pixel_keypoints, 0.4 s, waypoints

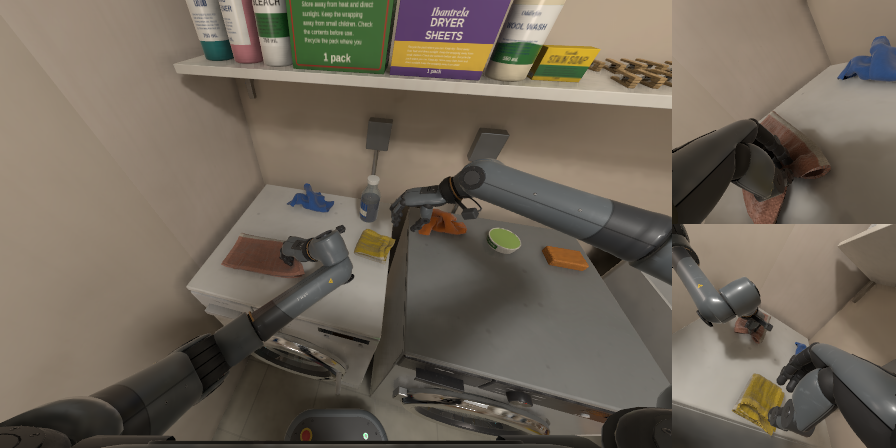R 196 -1 631, -11 68 73, -89 -40 24, 31, tips 17 23 124, 26 71 125, 6 71 124, -15 71 121. L -127 109 738, -14 56 81, 90 42 -14, 1, tips 18 -42 121, 25 -60 125, 6 -60 125, -13 -54 121. Base. Head 0 46. Camera 1477, 0 -70 -72

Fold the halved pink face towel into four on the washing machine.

R585448500t500500500i500499500m500499500r501499500 L451507470454539476452537474t503476488i498520492m500510496r500501500 B500500500
